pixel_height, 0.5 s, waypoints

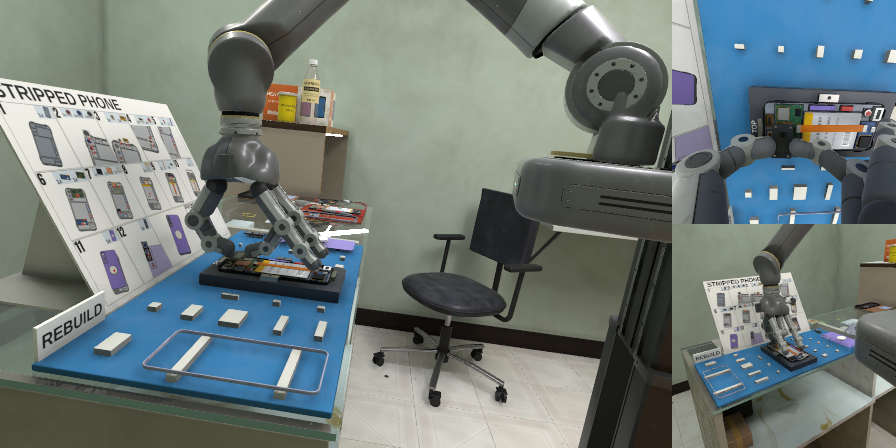R -126 192 614, 6 100 -3, 99 -6 -12, 15, tips 0 -22 157, 30 119 162, 0 17 160, -30 117 164. Base. Camera 240, 2 21 98, 100 -10 0

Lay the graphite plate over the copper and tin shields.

R246250048501498498499t500500500i500500500m500499500r500503497 B500500500
